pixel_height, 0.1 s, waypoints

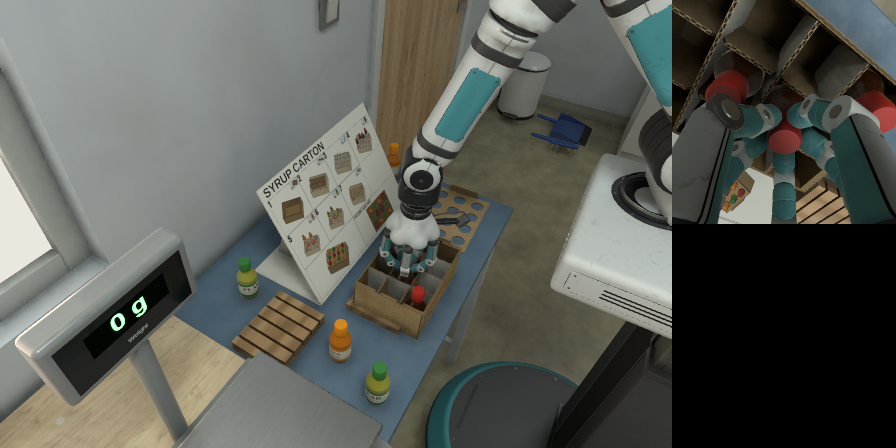R 158 754 678, 0 100 0, -77 0 -64, 19, tips 0 -17 146, 16 -5 146, 10 15 146, -11 15 145, -17 -5 146. Base. Camera 870, 1 69 73, 100 -1 0

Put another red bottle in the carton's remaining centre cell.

R406265109500498500485t500506497i492502496m495493496r505493496l508502496 B501500500
